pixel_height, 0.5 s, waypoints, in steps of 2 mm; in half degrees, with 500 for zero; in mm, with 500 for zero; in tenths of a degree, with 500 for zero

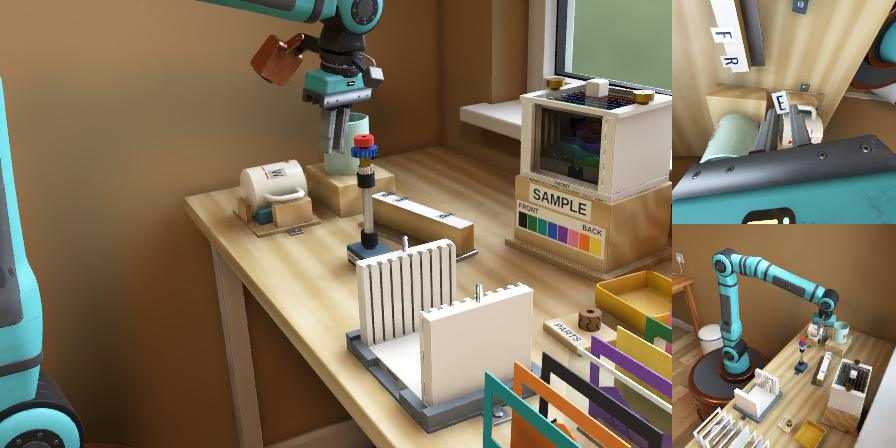R -29 309 1148, -18 98 6, -67 -8 -74, 17. Base. Camera 1214, -3 36 93, 100 7 0

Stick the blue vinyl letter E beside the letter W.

R283140452526402506497 B500500500
